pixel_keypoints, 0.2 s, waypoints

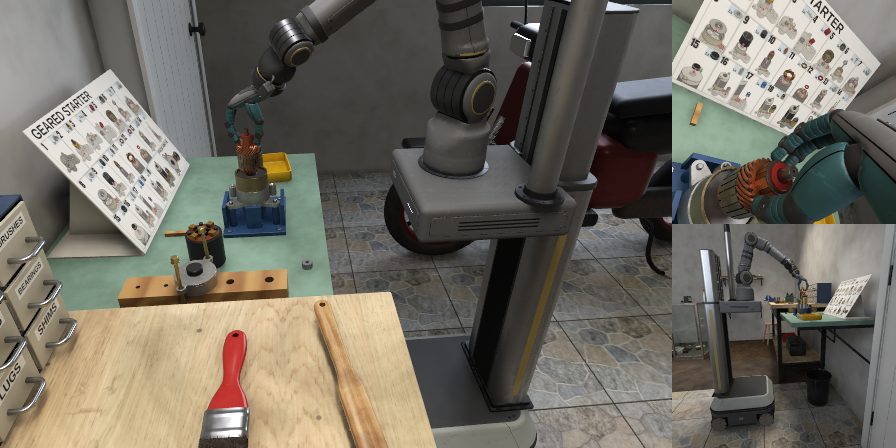R -179 -173 957, 0 85 52, -91 -22 36, 33, tips 13 16 105, 20 62 105, 6 62 105. Base. Camera 1379, 0 -85 -53

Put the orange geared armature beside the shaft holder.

R404281500420374501402368499t500504500i500495500m500495500 B500500500
